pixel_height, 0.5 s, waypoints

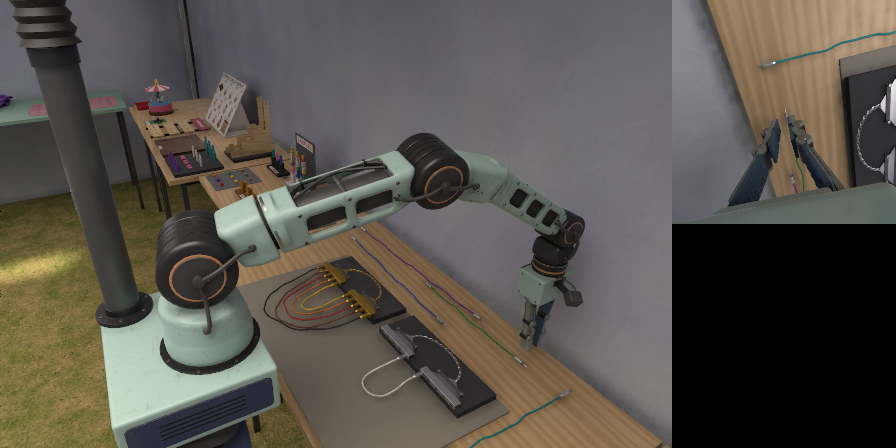R 417 713 792, -1 100 0, -87 -1 -49, 16. Base. Camera 791, -1 47 88, 100 1 0

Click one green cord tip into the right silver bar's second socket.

R519351029500502500500 B500500500
